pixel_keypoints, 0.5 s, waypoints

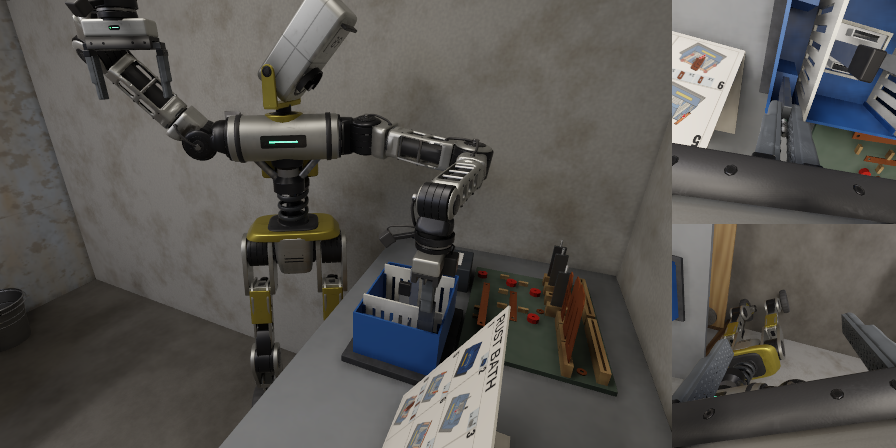R -383 -251 695, 2 92 39, -100 4 -4, 110. L 177 153 704, 2 92 39, 43 -36 83, 7. Base. Camera 601, -2 -92 -39

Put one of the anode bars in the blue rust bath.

R284196500 L593559521589634516587643525 B500500500
